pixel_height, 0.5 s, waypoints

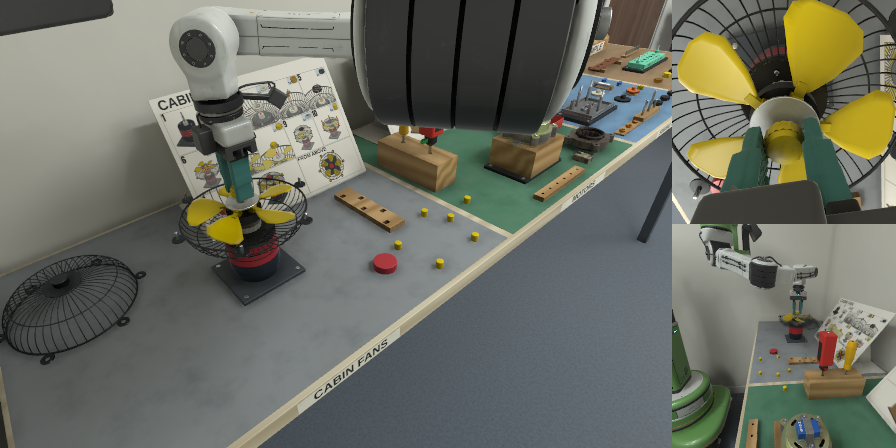R -182 348 592, 0 100 0, -61 0 80, 29. Base. Camera 531, -4 59 81, 100 7 0

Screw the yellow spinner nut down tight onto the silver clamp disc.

R238186183500539500511 B500500500
